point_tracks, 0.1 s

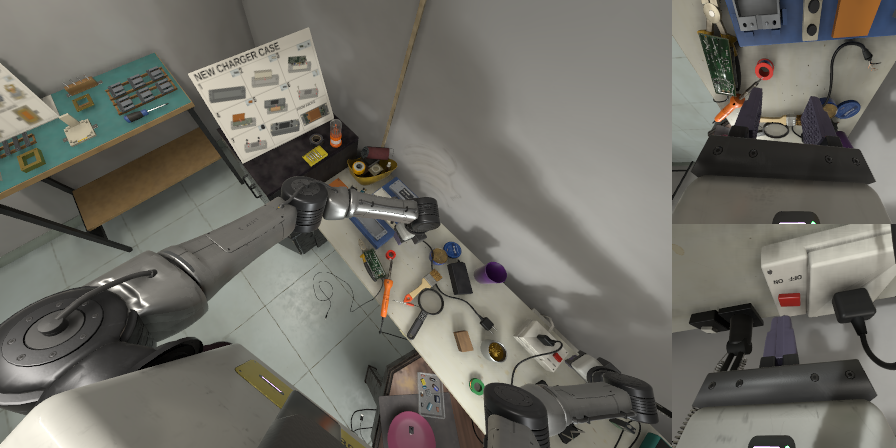R 724 419 678, 29 13 95, -61 -73 29, 0. L 237 39 762, 0 37 93, 92 -37 15, 50. Base. Head 32 68. Camera 867, 0 -38 -93
0: (608.2, 382.9, 0.565)
1: (577.1, 364.5, 0.676)
2: (570.9, 358.4, 0.681)
10: (416.8, 221.1, 0.651)
11: (413.7, 230.7, 0.767)
12: (395.8, 238.6, 0.756)
base: (0.000, 0.000, 0.000)
head: (0.559, 1.186)

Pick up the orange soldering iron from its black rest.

0: (617.0, 387.1, 0.542)
1: (583.3, 367.3, 0.653)
2: (576.9, 361.0, 0.659)
10: (416.8, 221.1, 0.650)
11: (413.7, 230.7, 0.767)
12: (395.8, 238.5, 0.756)
head: (0.556, 1.185)
